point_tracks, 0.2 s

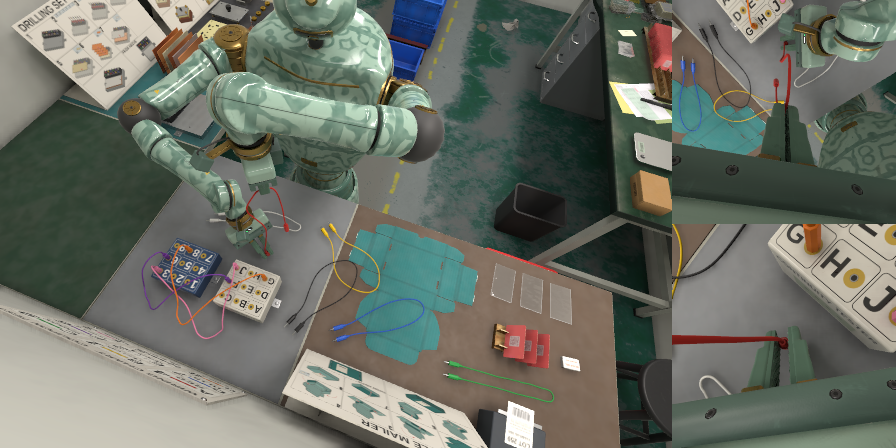R -200 81 884, 35 72 60, -81 56 -19, 10. L -145 -75 615, -6 45 89, -33 -85 41, 2. Base. Camera 875, 6 -45 -89
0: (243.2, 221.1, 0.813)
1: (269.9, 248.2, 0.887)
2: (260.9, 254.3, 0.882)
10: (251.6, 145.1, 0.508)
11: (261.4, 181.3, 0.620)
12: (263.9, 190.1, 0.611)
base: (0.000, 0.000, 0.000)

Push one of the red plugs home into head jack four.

0: (240.6, 217.8, 0.799)
1: (266.0, 247.2, 0.872)
2: (259.9, 251.1, 0.868)
10: (249.9, 138.6, 0.494)
11: (260.3, 177.2, 0.605)
12: (262.7, 185.6, 0.596)
